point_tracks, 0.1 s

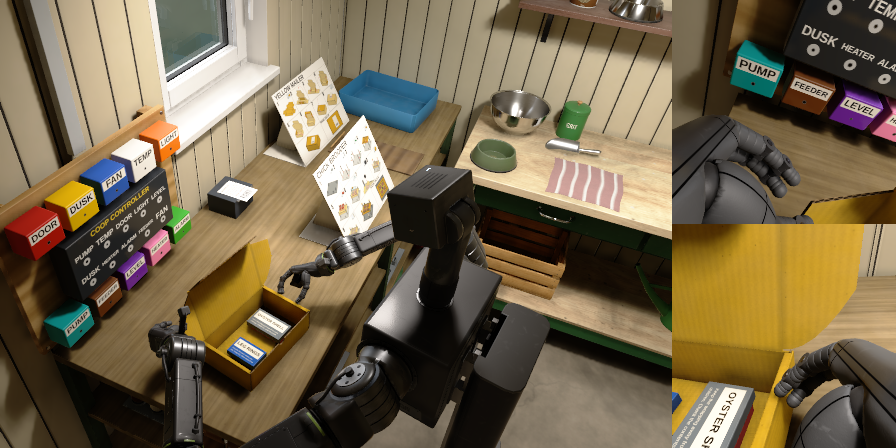R -127 196 1515, -42 91 2, -79 -38 49, 48, tips 13 9 104, 19 70 105, 5 70 105, -9 34 55, -18 33 50. L -364 233 1255, 15 -12 98, 98 -11 -17, 22, tips 13 -22 105, 20 -57 106, 5 -57 105, -8 -34 55, -18 -33 49. Base. Camera 1210, 6 -77 -64
0: (307.2, 254.6, 1.512)
1: (298.2, 299.6, 1.498)
2: (279.8, 288.7, 1.531)
3: (0.013, 0.009, 0.104)
4: (0.019, 0.070, 0.105)
5: (0.005, 0.070, 0.105)
6: (-0.009, 0.034, 0.055)
7: (-0.018, 0.033, 0.050)
10: (149.5, 342.9, 1.137)
11: (183.6, 324.5, 1.251)
12: (166.5, 326.1, 1.258)
13: (0.013, -0.022, 0.105)
14: (0.020, -0.057, 0.106)
15: (0.005, -0.057, 0.105)
16: (-0.008, -0.034, 0.055)
17: (-0.018, -0.033, 0.049)
base: (0.000, 0.000, 0.000)

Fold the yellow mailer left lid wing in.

0: (306.6, 256.8, 1.517)
1: (298.2, 301.9, 1.503)
2: (279.7, 291.1, 1.537)
3: (0.004, 0.010, 0.104)
4: (0.017, 0.071, 0.105)
10: (155.0, 338.6, 1.161)
11: (187.8, 321.1, 1.276)
12: (170.6, 322.5, 1.283)
15: (0.005, -0.056, 0.105)
17: (-0.018, -0.033, 0.050)
